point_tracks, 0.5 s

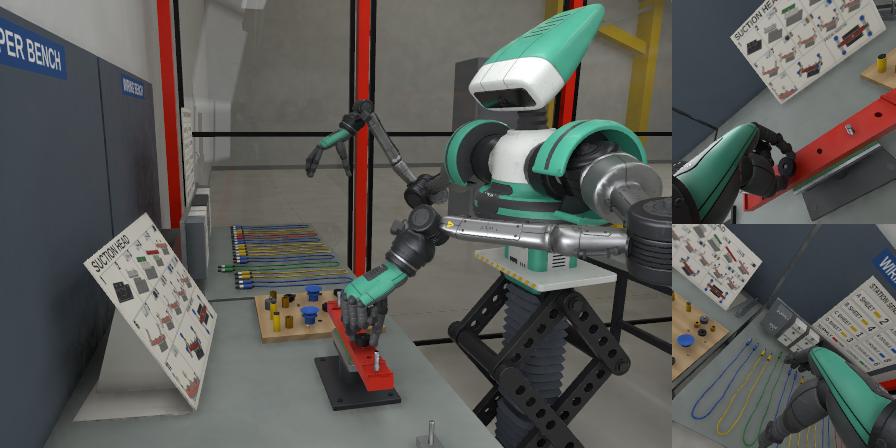R -19 -154 1519, -1 98 21, -98 3 -22, 96, tips 15 -12 123, 21 106 124, 4 106 125, -13 107 122, -28 104 102. L 46 193 861, -2 98 20, 97 -3 22, 5, tips 2 -33 124, 28 -60 126, 6 -45 69, -10 -41 62, -22 -40 56. Base. Camera 463, 1 -98 -20
0: (329.2, 131.9, 1.494)
1: (347.4, 171.9, 1.532)
2: (309.9, 172.4, 1.506)
3: (0.015, -0.012, 0.123)
4: (0.021, 0.106, 0.124)
5: (0.004, 0.106, 0.125)
6: (-0.013, 0.107, 0.122)
7: (-0.028, 0.104, 0.102)
10: (364.3, 268.4, 0.836)
11: (368.9, 335.0, 0.863)
12: (355.1, 336.1, 0.858)
13: (0.002, -0.033, 0.124)
14: (0.028, -0.060, 0.126)
15: (0.006, -0.045, 0.069)
16: (-0.010, -0.041, 0.062)
17: (-0.022, -0.040, 0.056)
base: (0.000, 0.000, 0.000)

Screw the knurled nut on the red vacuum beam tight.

0: (329.1, 131.9, 1.494)
1: (347.3, 171.9, 1.531)
2: (309.8, 172.4, 1.506)
10: (364.1, 268.8, 0.836)
11: (371.8, 335.2, 0.864)
12: (351.8, 336.8, 0.856)
13: (0.007, -0.025, 0.124)
14: (0.023, -0.068, 0.126)
